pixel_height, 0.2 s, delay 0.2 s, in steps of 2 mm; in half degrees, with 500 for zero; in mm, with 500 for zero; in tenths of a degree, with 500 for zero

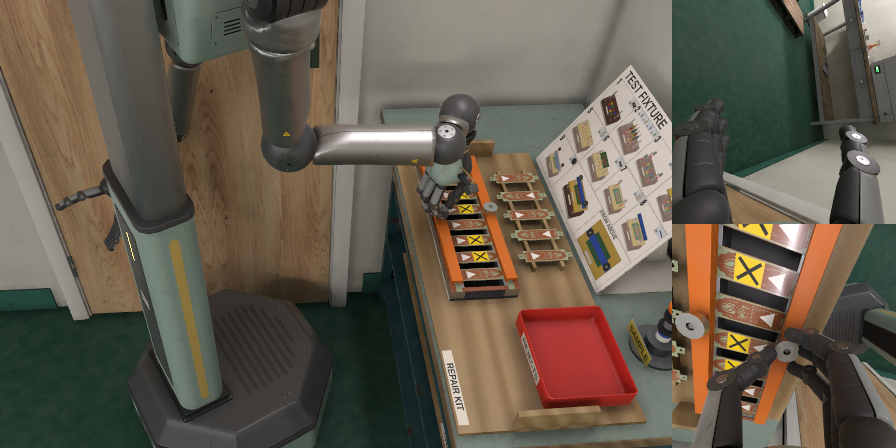R 253 990 1035, 0 100 -1, -90 0 -44, 23, tips 0 -17 145, 23 10 145, 0 23 148, -23 10 144. L -564 1190 1151, -64 47 -60, -63 -77 7, 126, tips 0 76 145, 23 -74 147, 0 -74 147, -23 -74 147. Base. Camera 1845, 2 71 70, 100 -3 0

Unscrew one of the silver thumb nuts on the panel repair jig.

R440205427500505500502t500499500i500500500m500501500r500501500 L087223328 B500500500
